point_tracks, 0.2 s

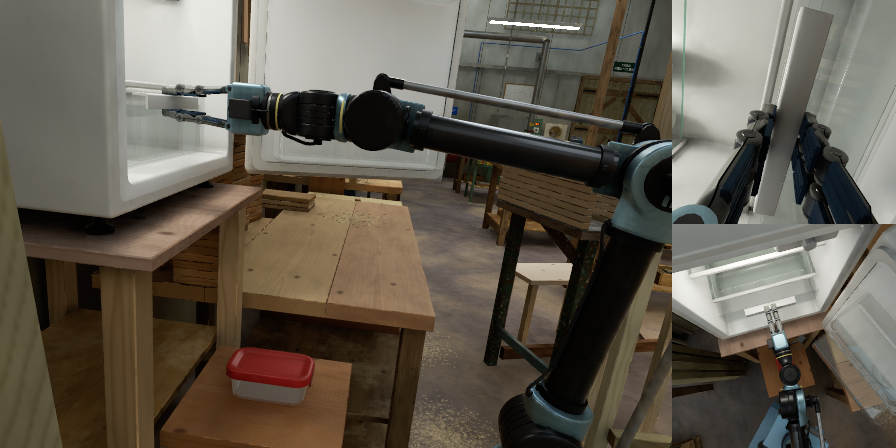R -277 -214 804, -99 -11 7, -9 96 25, 23. Camera 1371, 9 -96 -25
0: (244.4, 107.9, 0.795)
1: (178.0, 89.0, 0.798)
2: (177.9, 114.3, 0.809)

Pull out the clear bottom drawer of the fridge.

0: (272.4, 110.1, 0.792)
1: (205.5, 98.1, 0.798)
2: (205.4, 109.8, 0.803)
